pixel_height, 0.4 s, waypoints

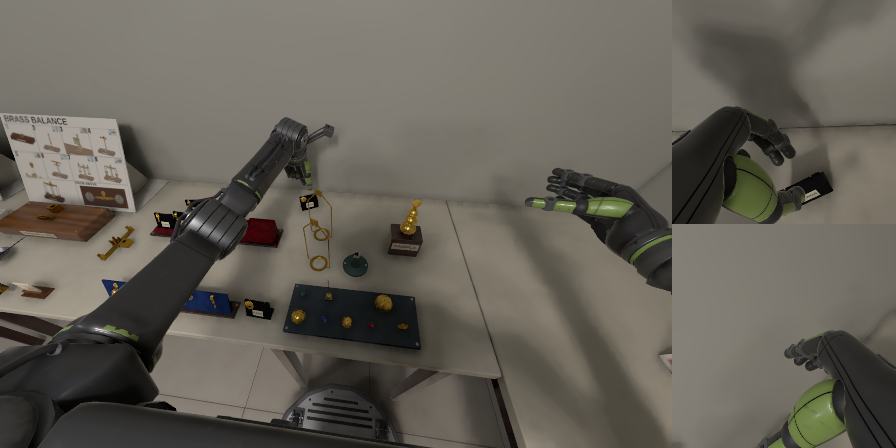R 367 242 310, -62 20 76, 77 0 64, 96, tips 15 -12 123, 21 106 124, 4 106 125, -13 107 122, -28 104 102. L -96 459 615, 20 97 -11, 38 -18 -91, 29, tips 15 -25 124, 24 -69 125, 6 -69 125, -10 -40 66, -21 -39 60. Base. Camera 552, 0 73 68, 100 0 0

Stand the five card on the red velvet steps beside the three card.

R547187310500500500500t500500500 L307199030500503499501t500500500i500500500r500500500l500500500 B500500500
